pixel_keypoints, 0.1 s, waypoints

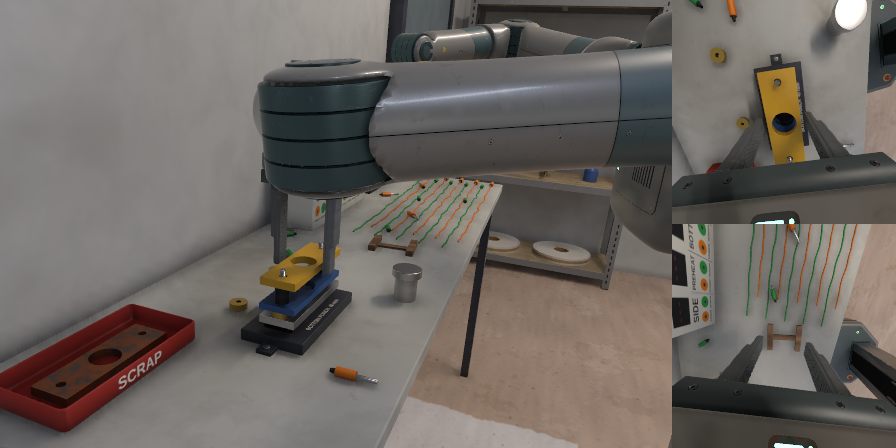R 146 -115 1171, -6 95 29, 93 16 -34, 72. L -49 55 811, -5 95 30, 93 16 -34, 72. Base. Camera 1194, 6 -95 -29

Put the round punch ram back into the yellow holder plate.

R569341499544418500584426500 L471419494494541494443527491 B500500500
